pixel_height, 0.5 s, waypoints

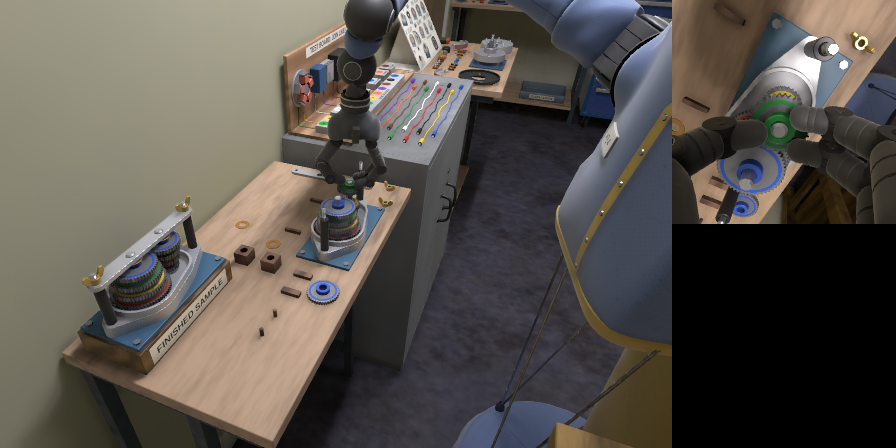R 34 540 911, -2 100 0, 100 2 5, 16, tips 0 -25 159, 15 14 161, -15 13 161. Base. Camera 656, 0 58 81, 100 0 0

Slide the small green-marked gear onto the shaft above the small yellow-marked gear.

R350193088500500500485t500503499i500497499m500497499
